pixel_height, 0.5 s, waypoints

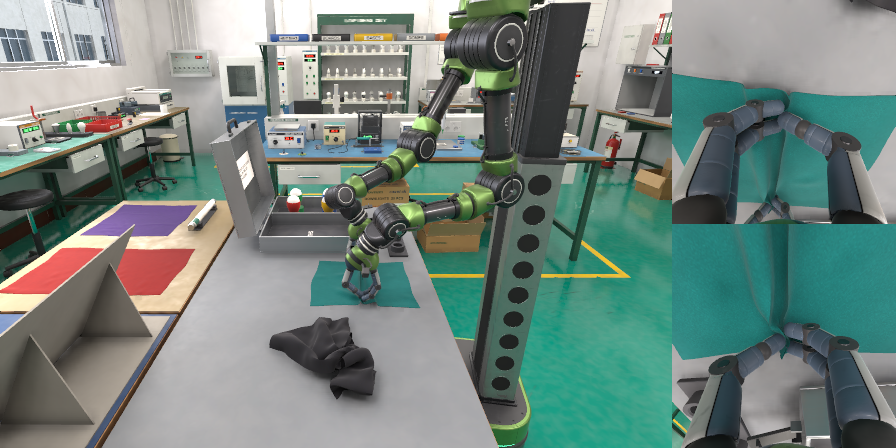R 80 618 1158, 0 100 0, -100 0 -1, 0, tips 0 -7 141, 12 8 144, -12 8 145. L 67 619 960, 0 100 -1, -100 0 3, 0, tips 0 2 136, 12 -9 141, -12 -8 141. Base. Camera 634, 0 39 92, 100 1 0

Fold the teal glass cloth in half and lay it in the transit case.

R361261015t500519490i500484492m500483492 L360295015t500501504i500502502m500502502
